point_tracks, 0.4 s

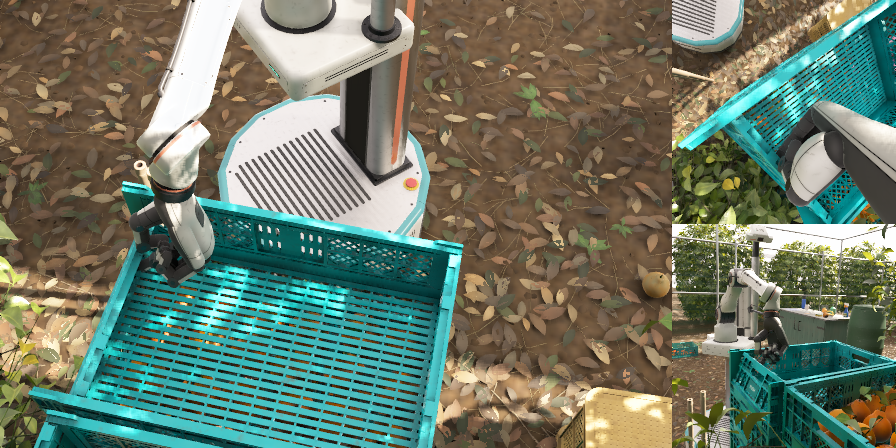R -323 65 1329, -71 54 44, 70 46 55, 0, tips 30 62 114, 24 72 178, 9 62 106, -14 57 94, -31 55 85. Camera 1317, 0 -54 -84
0: (187.9, 223.0, 1.276)
1: (138.3, 259.2, 1.324)
2: (148.1, 264.4, 1.335)
3: (0.030, 0.062, 0.114)
4: (0.024, 0.072, 0.178)
5: (0.009, 0.062, 0.106)
6: (-0.014, 0.057, 0.094)
7: (-0.031, 0.055, 0.085)

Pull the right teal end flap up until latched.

0: (158.7, 212.5, 1.275)
1: (107.7, 249.0, 1.318)
2: (117.5, 254.8, 1.329)
3: (0.029, 0.062, 0.114)
4: (0.025, 0.064, 0.176)
